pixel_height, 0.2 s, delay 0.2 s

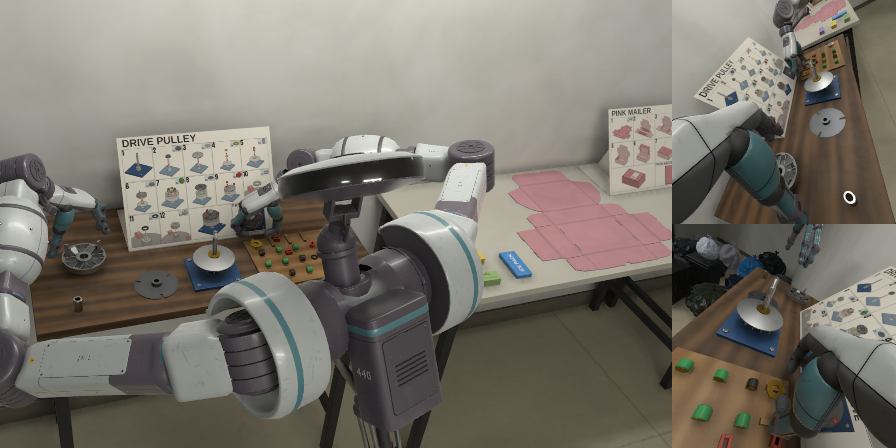R -49 1288 1670, 0 100 -6, -98 -2 -21, 23, tips 24 27 133, 25 88 136, 9 54 93. L -460 1173 1436, 0 100 0, -61 0 -79, 119, tips 21 14 152, 30 -130 153, 6 -130 155. Camera 1326, 8 59 81, 99 -13 0

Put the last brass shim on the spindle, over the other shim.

R255237031500498500499t500500500i500500500m500500499 L078238153t500499500i500500500m500500500
